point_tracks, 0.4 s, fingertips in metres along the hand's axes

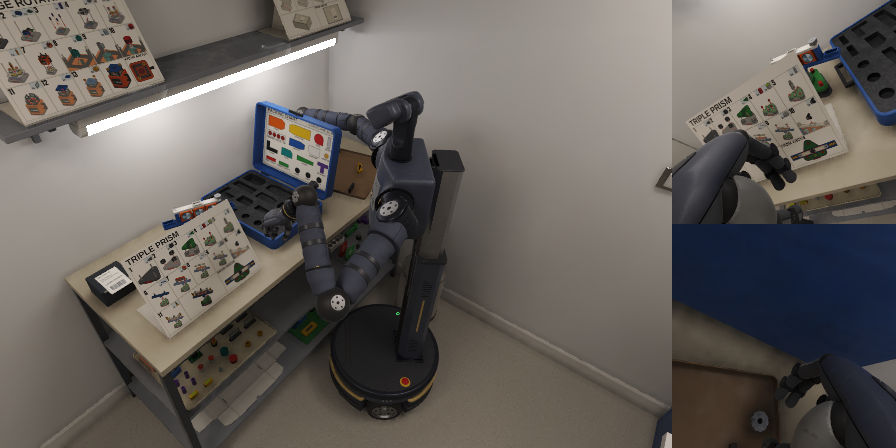R -226 -334 2137, 3 76 65, -77 42 -47, 39, tips 15 20 124, 24 74 125, 6 74 125, -10 40 66, -21 39 59. L -184 40 1376, -2 77 64, 93 25 -27, 21, tips 15 -29 125, 24 -65 125, 7 -65 125, -10 -41 66, -21 -39 60. Base. Camera 1192, 2 -77 -64
0: (287.8, 135.3, 2.060)
1: (294.9, 154.6, 2.151)
2: (285.3, 158.7, 2.123)
3 thumb: (0.015, 0.020, 0.124)
4 index: (0.024, 0.074, 0.125)
5 middle: (0.006, 0.074, 0.125)
6 ring: (-0.010, 0.040, 0.066)
7 little: (-0.021, 0.039, 0.059)
10: (275.7, 205.8, 1.300)
11: (284.1, 236.9, 1.370)
12: (272.6, 233.7, 1.382)
13 thumb: (0.015, -0.029, 0.125)
14 index: (0.024, -0.065, 0.125)
15 middle: (0.007, -0.065, 0.125)
16 ring: (-0.010, -0.041, 0.066)
17 little: (-0.021, -0.039, 0.060)
base: (0.000, 0.000, 0.000)

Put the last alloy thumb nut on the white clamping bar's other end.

0: (288.6, 139.2, 2.069)
1: (294.3, 158.6, 2.161)
2: (284.9, 162.4, 2.131)
10: (275.7, 205.9, 1.299)
11: (284.1, 237.0, 1.370)
12: (272.7, 233.7, 1.381)
13 thumb: (0.015, -0.028, 0.125)
14 index: (0.024, -0.066, 0.126)
17 little: (-0.022, -0.039, 0.059)
